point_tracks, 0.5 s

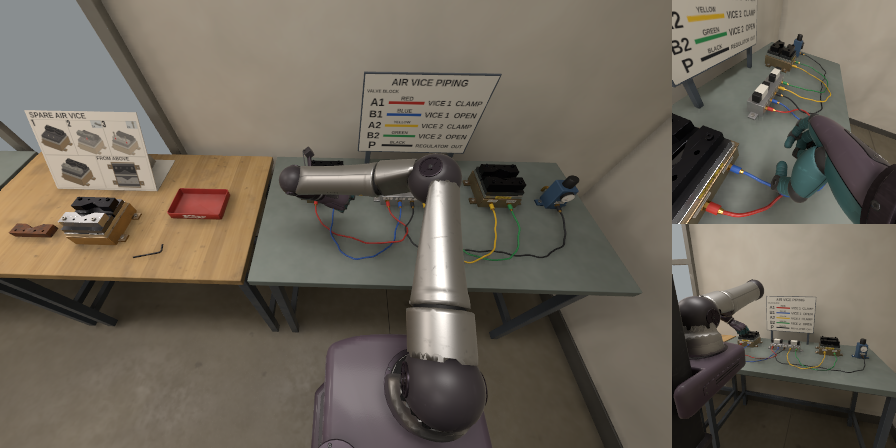R 6 -79 900, 1 21 98, 100 4 -2, 11, tips 17 28 106, 17 66 108, 6 43 74, -10 41 66, -21 39 60. Base. Head 2 54. Camera 821, 0 -59 -81
0: (336.6, 187.3, 0.783)
1: (332.2, 199.4, 0.901)
2: (341.5, 199.7, 0.900)
3: (0.017, 0.028, 0.106)
4: (0.017, 0.066, 0.108)
5: (0.006, 0.043, 0.074)
6: (-0.010, 0.041, 0.066)
7: (-0.021, 0.039, 0.060)
base: (0.000, 0.000, 0.000)
head: (0.035, 0.943)

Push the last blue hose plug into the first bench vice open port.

0: (341.1, 190.2, 0.734)
1: (335.6, 203.0, 0.852)
2: (345.7, 203.3, 0.851)
5: (0.006, 0.044, 0.074)
7: (-0.021, 0.039, 0.059)
